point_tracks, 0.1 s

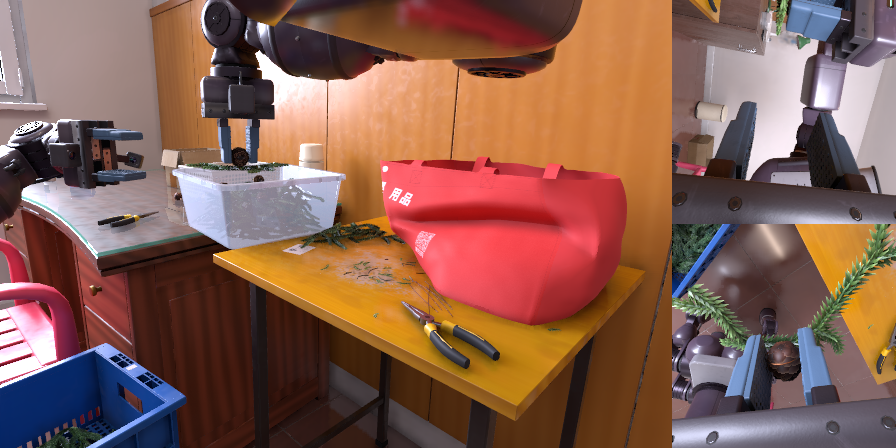R -141 -102 603, -3 97 24, 93 -6 35, 25. L -293 -96 584, 93 11 -35, 2 -97 -24, 44. Camera 266, 2 -97 -24
0: (235.5, 65.6, 0.574)
1: (222.2, 153.2, 0.595)
2: (253.7, 153.1, 0.611)
10: (67.1, 151.0, 0.626)
11: (124.7, 131.8, 0.576)
12: (129.1, 177.8, 0.592)

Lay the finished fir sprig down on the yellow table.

0: (260.4, 91.4, 0.626)
1: (248.6, 171.1, 0.649)
2: (275.0, 170.4, 0.664)
10: (64.8, 150.9, 0.628)
11: (121.9, 131.8, 0.578)
12: (126.4, 177.7, 0.593)
